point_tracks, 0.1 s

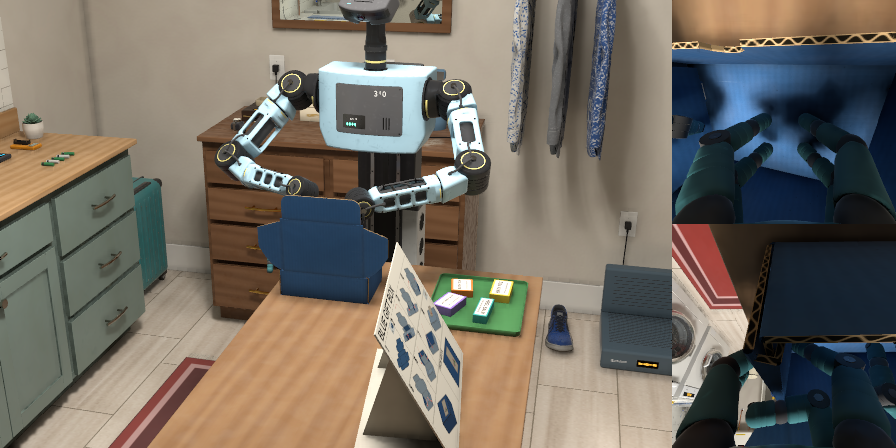R -120 123 2304, -14 97 -22, 97 8 -25, 13, tips 17 -15 133, 19 15 130, -19 -21 84, -19 -49 131. L 7 145 2292, -24 89 40, 94 32 -15, 27, tips 18 23 132, 19 -21 131, -19 -20 131, -19 23 132. Base. Camera 1842, -1 -93 -36
0: (295.9, 225.7, 2.331)
1: (283.1, 269.5, 2.308)
2: (295.3, 270.7, 2.300)
3: (0.017, -0.015, 0.133)
4: (0.019, 0.015, 0.130)
5: (-0.019, -0.021, 0.084)
6: (-0.019, -0.049, 0.131)
10: (349.0, 238.2, 2.243)
11: (346.3, 281.7, 2.288)
12: (329.3, 275.8, 2.295)
13: (0.018, 0.023, 0.132)
14: (0.019, -0.021, 0.131)
15: (-0.019, -0.020, 0.131)
16: (-0.019, 0.023, 0.132)
base: (0.000, 0.000, 0.000)

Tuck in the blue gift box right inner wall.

0: (293.1, 226.2, 2.331)
1: (285.8, 270.7, 2.306)
2: (293.2, 270.9, 2.301)
3: (0.018, -0.006, 0.128)
4: (0.019, 0.009, 0.128)
5: (-0.019, -0.018, 0.093)
10: (349.2, 239.6, 2.244)
11: (347.2, 283.3, 2.288)
12: (328.9, 276.9, 2.295)
13: (0.018, 0.026, 0.133)
14: (0.019, -0.021, 0.132)
16: (-0.019, 0.022, 0.131)
